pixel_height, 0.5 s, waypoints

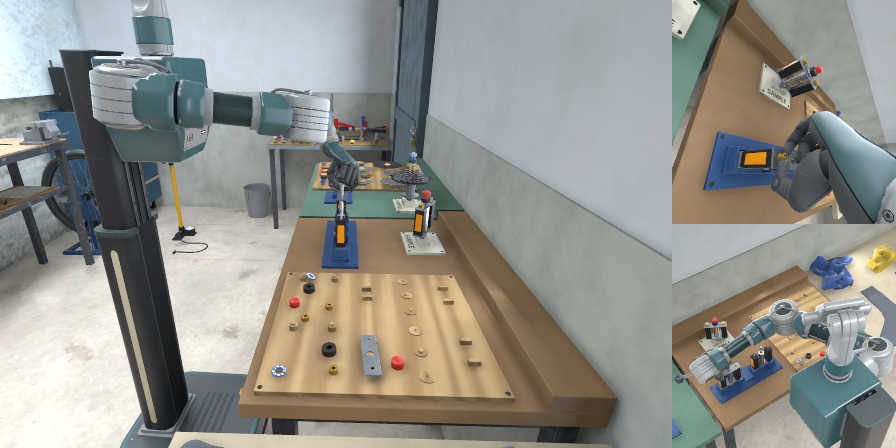R 17 334 1047, -17 94 -30, 88 0 -47, 1, tips 18 35 106, 18 58 108, 7 43 68, -10 40 61, -21 39 55. Base. Camera 440, 0 38 92, 100 -1 0

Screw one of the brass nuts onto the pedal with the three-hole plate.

R340191107499541500499t501511495i502489494m500500496r500501496l500500497 B500500500
